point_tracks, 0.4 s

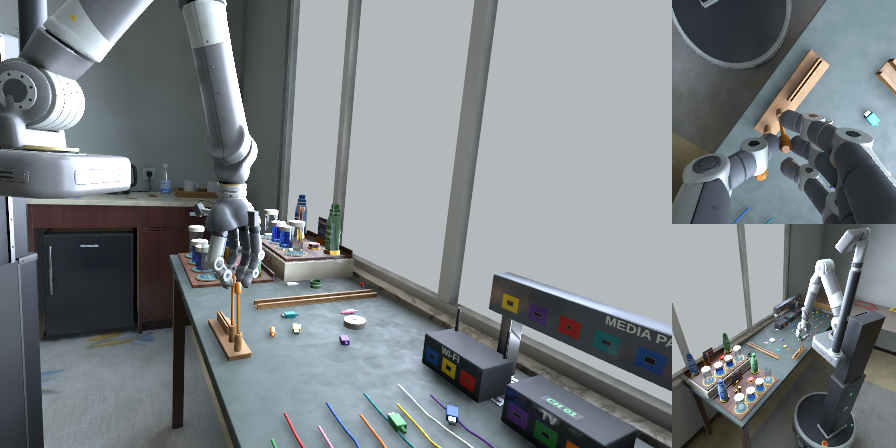R -226 114 838, -5 98 21, 46 -16 87, 10, tips 0 -17 175, 30 5 177, 0 17 178, -30 7 177. Base. Camera 421, 8 -98 -15
0: (231.1, 221.4, 0.813)
1: (226.8, 277.0, 0.825)
2: (236.2, 273.2, 0.851)
3: (0.000, -0.017, 0.175)
4: (0.030, 0.005, 0.177)
5: (0.000, 0.017, 0.178)
6: (-0.030, 0.007, 0.177)
base: (0.000, 0.000, 0.000)

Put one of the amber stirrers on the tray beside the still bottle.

0: (231.5, 214.4, 0.811)
1: (228.8, 269.7, 0.827)
2: (235.1, 267.2, 0.845)
3: (0.000, -0.012, 0.174)
4: (0.030, 0.002, 0.176)
5: (0.000, 0.009, 0.176)
